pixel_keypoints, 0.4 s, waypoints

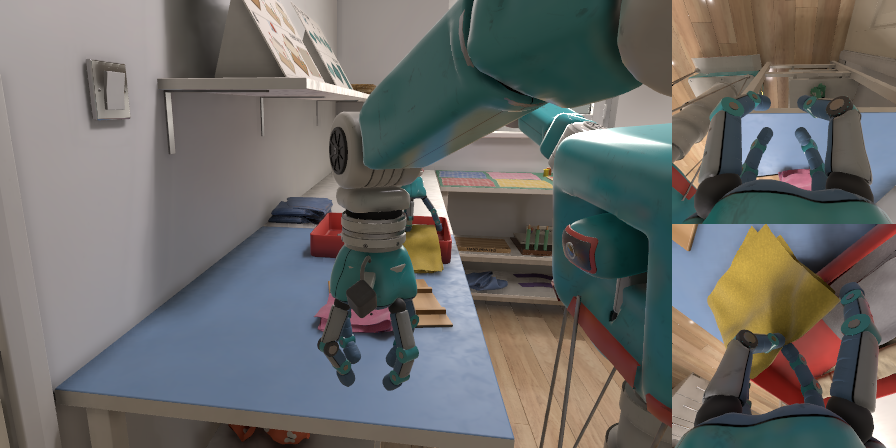R 176 7 1145, 0 97 24, 5 -24 97, 0, tips 0 -8 120, 76 0 122, 0 5 118, -75 0 122. L 35 141 469, 0 97 24, -82 14 -56, 43, tips 0 29 123, 28 0 123, 0 -28 123, -28 0 123. Base. Camera 371, 0 -97 -24

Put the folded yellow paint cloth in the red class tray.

R569444577568512577568510575t500514490i499500500m500481486r500500500 L536537500507723497558693503t500501500i500500500m500499500r500500500 B500500500
